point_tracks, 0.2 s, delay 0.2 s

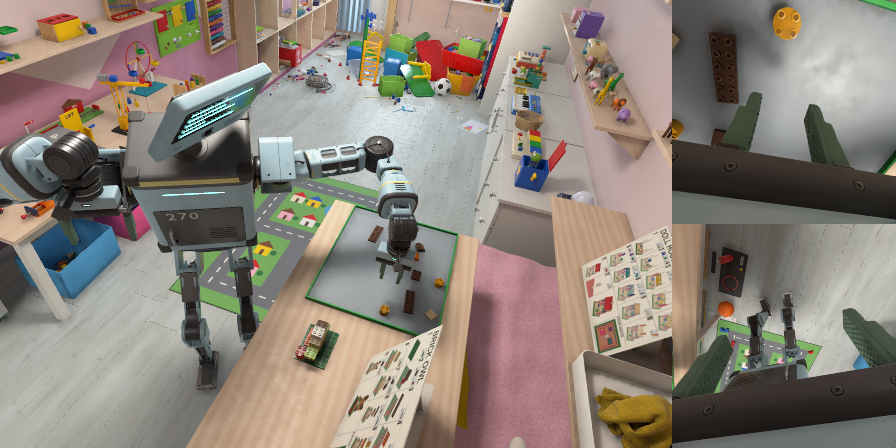R -516 28 913, -7 76 65, -98 7 -19, 110. L 175 172 1324, -9 75 65, -94 -28 20, 44. Base. Camera 1081, 8 -76 -65
0: (85.6, 191.9, 0.836)
1: (134.2, 233.2, 0.926)
2: (70.7, 237.6, 0.901)
10: (396.1, 249.8, 1.245)
11: (379.8, 273.2, 1.330)
12: (398.9, 279.3, 1.317)
base: (0.000, 0.000, 0.000)

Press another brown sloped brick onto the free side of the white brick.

0: (85.7, 192.3, 0.836)
1: (134.3, 233.6, 0.926)
2: (70.7, 237.9, 0.901)
10: (417.4, 240.1, 1.303)
11: (400.5, 263.1, 1.388)
12: (419.0, 268.8, 1.375)
